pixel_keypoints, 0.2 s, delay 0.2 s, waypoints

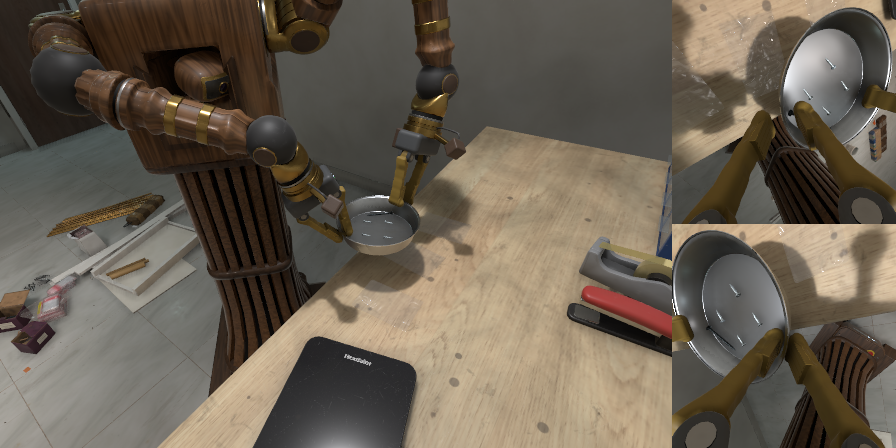R 8 12 643, 47 61 64, -83 55 9, 4. L 126 -51 693, -23 92 32, -64 11 -76, 22. Camera 499, -6 -79 -61

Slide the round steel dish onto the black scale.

R469439500508504500499512499 L582375507557470506568467506
